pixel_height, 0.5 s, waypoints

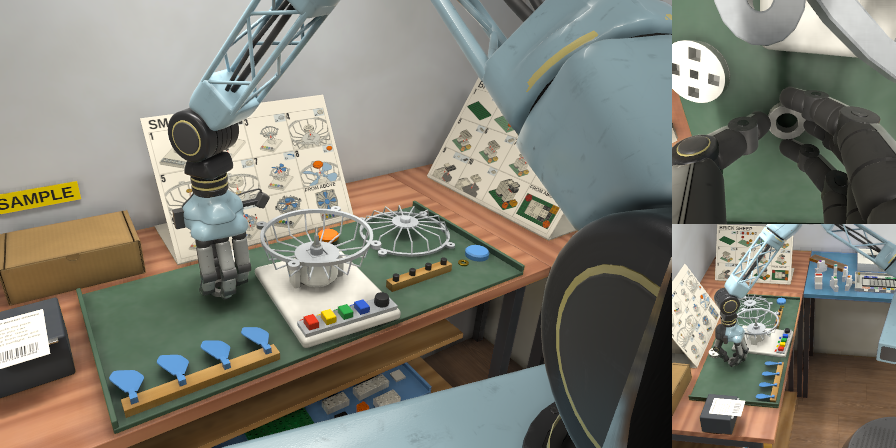R -203 528 791, 0 100 1, 48 1 -88, 34, tips 0 -26 176, 30 5 176, 0 31 178, -30 6 176. Camera 566, 1 46 89, 100 -1 0

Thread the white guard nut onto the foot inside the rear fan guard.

R223235127500497500485t500507498i500500500m500491498r500499500
